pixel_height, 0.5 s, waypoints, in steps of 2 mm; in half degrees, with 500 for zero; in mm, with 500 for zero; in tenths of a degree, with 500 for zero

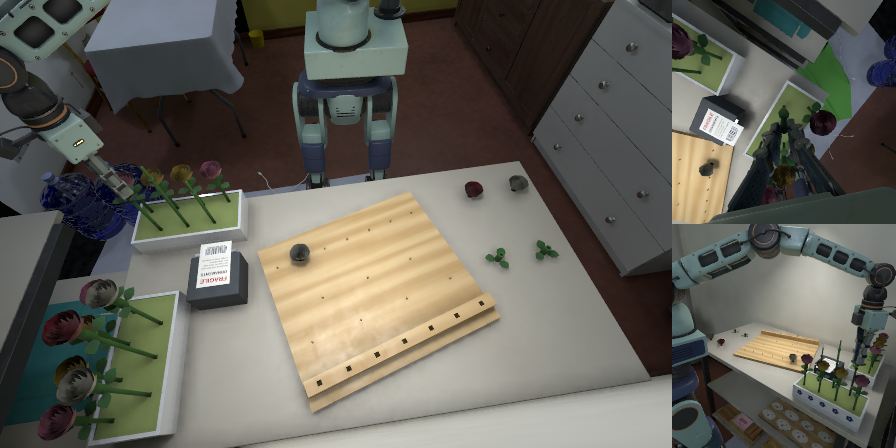R -492 507 424, 0 100 0, -81 0 58, 13. Base. Camera 1524, -4 85 53, 100 5 0

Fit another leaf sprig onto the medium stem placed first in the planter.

R120189505500500500499 B500500500
